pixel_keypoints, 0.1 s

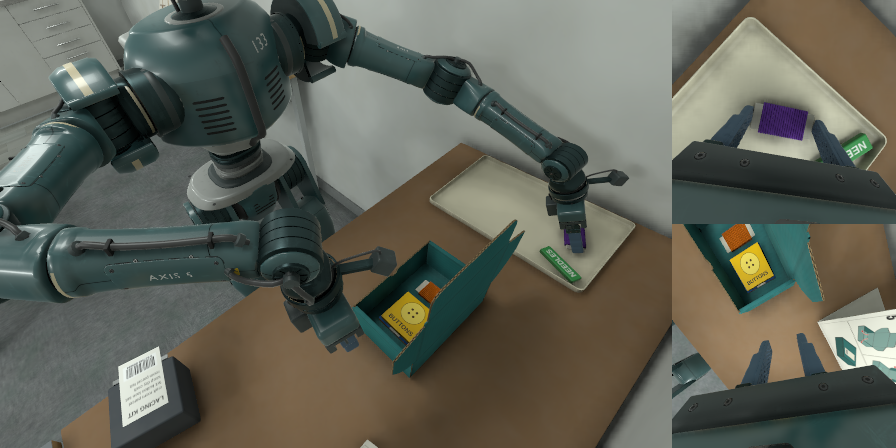R 10 152 488, 26 62 74, 42 62 -67, 36. L 557 20 785, 50 68 53, -37 72 -59, 83. Base. Camera 1459, -11 -66 -74

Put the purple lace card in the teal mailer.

R481596500 L732442478738523484737480476 B500500500
